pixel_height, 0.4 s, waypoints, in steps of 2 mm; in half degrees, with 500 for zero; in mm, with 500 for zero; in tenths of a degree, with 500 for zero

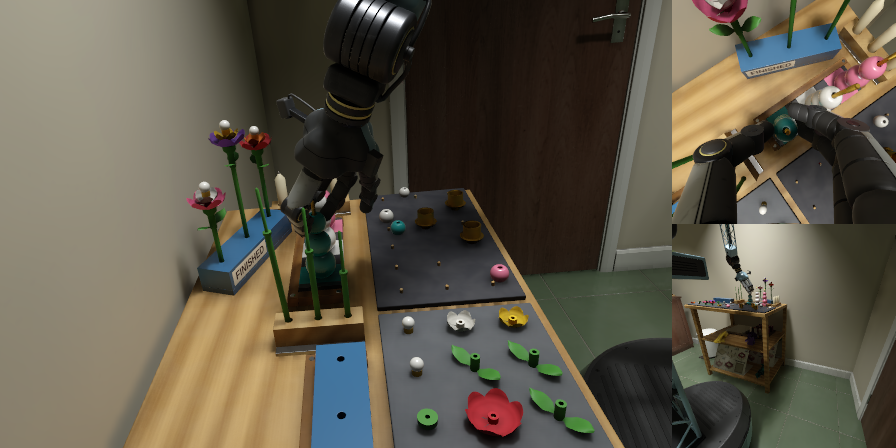R -62 325 664, -33 91 26, 61 0 79, 31, tips 0 -26 175, 30 13 175, 0 29 179, -30 94 176. Base. Camera 1252, -4 46 89, 100 10 0

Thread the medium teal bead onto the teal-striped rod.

R310183490500500499514t500491500i500516502m500507499r500515492 B500500500
